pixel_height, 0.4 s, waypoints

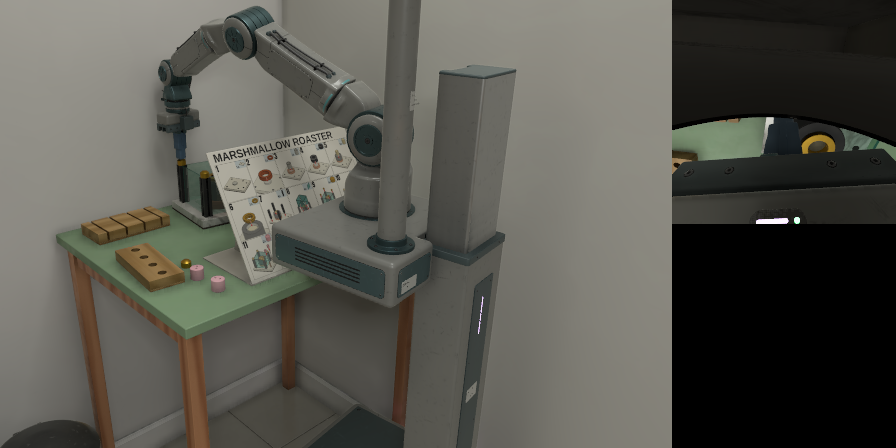R -425 453 1645, -1 100 1, 60 0 80, 0. Base. Camera 617, 1 37 93, 100 -2 0

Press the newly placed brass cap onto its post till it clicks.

R179154162500500500500 B500500500
